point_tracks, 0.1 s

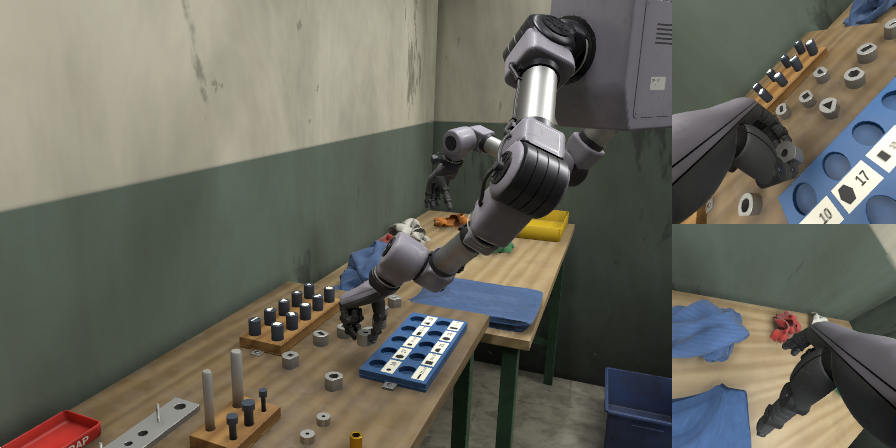R 322 -59 1825, 8 99 14, -37 -10 92, 96, tips 15 -12 123, 26 105 124, 5 106 125, -16 106 122, -40 102 103. L 59 232 1233, 1 97 23, 77 14 -62, 25, tips 15 -25 124, 22 -65 125, 5 -64 125, -12 -42 56, -28 -39 51. Base. Camera 585, 0 -97 -24
0: (436.1, 165.6, 1.808)
1: (448.4, 205.4, 1.771)
2: (428.6, 202.8, 1.879)
3: (0.015, -0.012, 0.123)
4: (0.026, 0.105, 0.124)
5: (0.005, 0.106, 0.125)
6: (-0.016, 0.106, 0.122)
7: (-0.040, 0.102, 0.103)
10: (363.3, 279.1, 1.205)
11: (371.7, 335.9, 1.219)
12: (354.7, 330.4, 1.247)
13: (0.015, -0.025, 0.124)
14: (0.022, -0.065, 0.125)
15: (0.005, -0.064, 0.125)
16: (-0.012, -0.042, 0.056)
17: (-0.028, -0.039, 0.051)
base: (0.000, 0.000, 0.000)

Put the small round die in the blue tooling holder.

0: (436.0, 165.6, 1.808)
1: (448.3, 205.4, 1.771)
2: (428.5, 202.8, 1.879)
10: (374.6, 285.5, 1.174)
11: (380.4, 342.2, 1.195)
12: (367.1, 339.2, 1.209)
13: (0.017, -0.046, 0.118)
14: (0.021, -0.054, 0.122)
15: (0.005, -0.056, 0.121)
17: (-0.027, -0.039, 0.051)
